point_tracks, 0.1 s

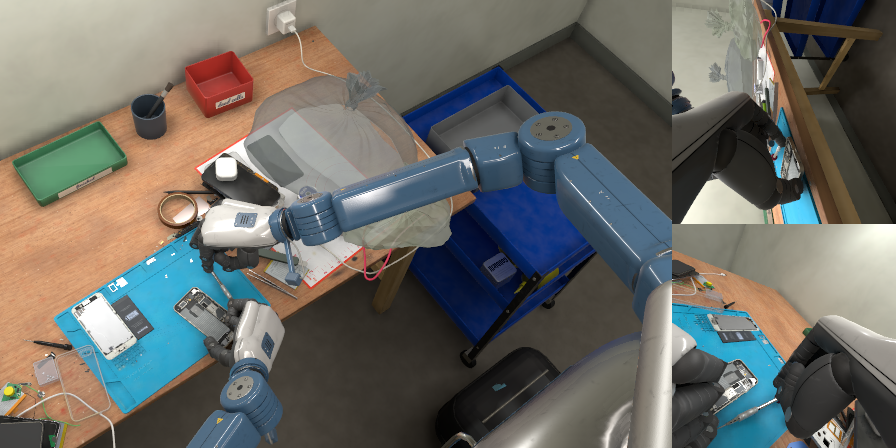R -252 83 1397, -42 50 76, -89 -37 -26, 0, tips 30 62 114, 24 68 177, 9 62 106, -14 57 94, -31 55 85. L -216 206 1379, -67 -10 74, -61 64 -47, 38, tips 20 -24 177, 21 -105 178, 9 -62 94, -14 -59 84, -30 -58 76. Camera 1323, 13 -51 -85
0: (227.9, 235.5, 1.306)
1: (214.3, 266.3, 1.399)
2: (205.0, 262.8, 1.394)
3: (0.030, 0.062, 0.114)
4: (0.024, 0.068, 0.177)
5: (0.009, 0.062, 0.106)
6: (-0.014, 0.057, 0.094)
7: (-0.031, 0.055, 0.085)
10: (262.1, 340.3, 1.291)
11: (216.2, 337.4, 1.366)
12: (236.2, 316.7, 1.393)
13: (0.020, -0.024, 0.177)
14: (0.021, -0.105, 0.178)
15: (0.009, -0.062, 0.094)
16: (-0.014, -0.059, 0.084)
17: (-0.030, -0.058, 0.076)

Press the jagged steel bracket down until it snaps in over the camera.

0: (231.9, 235.6, 1.307)
1: (216.4, 263.8, 1.402)
2: (207.0, 261.0, 1.395)
4: (0.024, 0.067, 0.177)
5: (0.009, 0.062, 0.105)
10: (261.8, 340.9, 1.293)
11: (218.7, 335.5, 1.371)
12: (233.5, 320.2, 1.392)
13: (0.023, -0.030, 0.176)
14: (0.022, -0.100, 0.178)
16: (-0.015, -0.059, 0.084)
